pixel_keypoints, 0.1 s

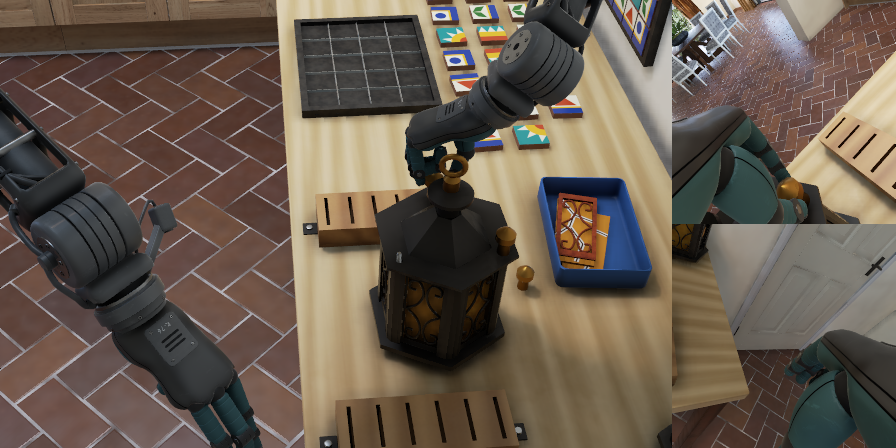R -127 188 884, 1 73 69, 77 43 -46, 96, tips 15 -12 123, 21 106 124, 4 106 125, -13 107 122. L 127 -58 1160, 0 74 68, 98 13 -14, 8, tips 19 -30 124, 16 -64 125, 6 -44 66, -10 -41 58. Base. Camera 1752, 0 -72 -69

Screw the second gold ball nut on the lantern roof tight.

R357667500 L604315501604432501589429500t497487496i501512496m500500498r500499499 B500500500
